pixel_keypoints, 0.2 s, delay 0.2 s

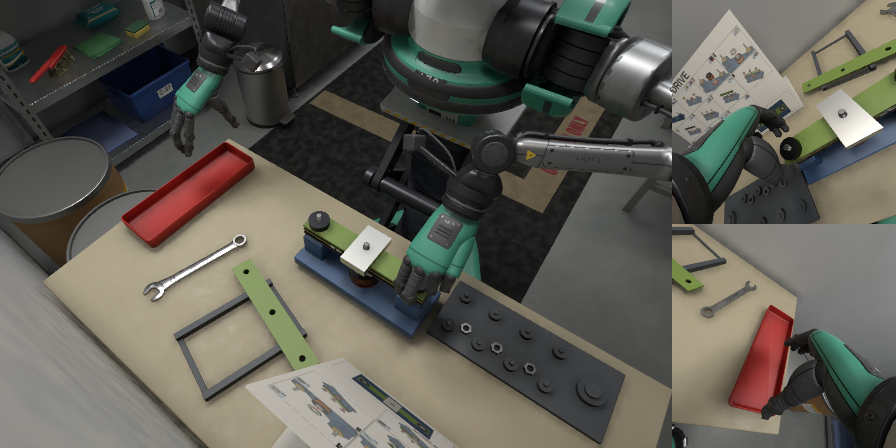R -259 -182 876, 4 60 80, -74 55 -38, 96, tips 15 -12 123, 21 106 124, 4 106 125, -13 107 122, -28 104 102. L 129 82 654, 3 59 81, 61 -65 45, 52, tips 15 -13 124, 24 -81 125, 6 -80 125, -10 -40 67, -22 -39 60. Base. Camera 1542, -3 -60 -80

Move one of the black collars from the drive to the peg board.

R357294500 L592515511593558508569604511t500498500i500502500m500502500r499500500l500500500 B500500500
